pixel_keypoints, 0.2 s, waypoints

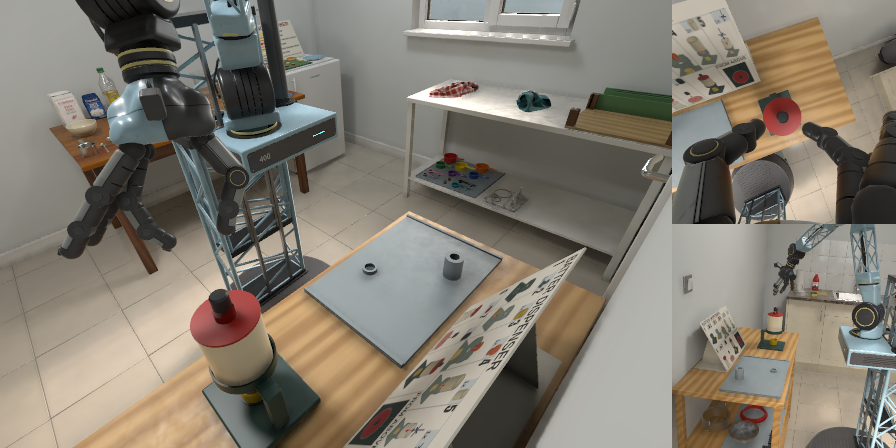R -180 3 443, 18 96 23, -94 24 -26, 50, tips 0 -37 176, 30 124 157, 0 35 178, -30 124 157. Camera 1418, -7 -81 -59

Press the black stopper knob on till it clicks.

done
